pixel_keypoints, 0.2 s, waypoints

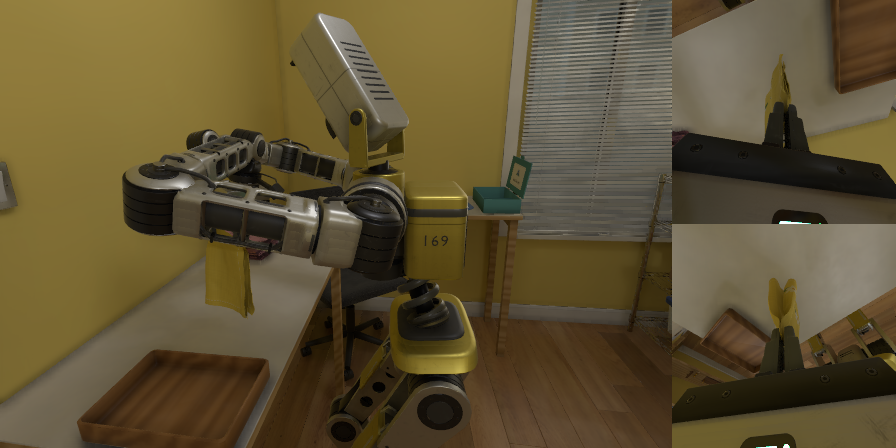R -288 20 899, 9 99 11, 66 -14 74, 4. L -213 35 834, -15 94 31, -66 14 -74, 4. Base. Camera 1302, -4 -96 -29

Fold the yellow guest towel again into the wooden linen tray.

R375436476376514478383513471 L404447460392529460405526465 B500500500
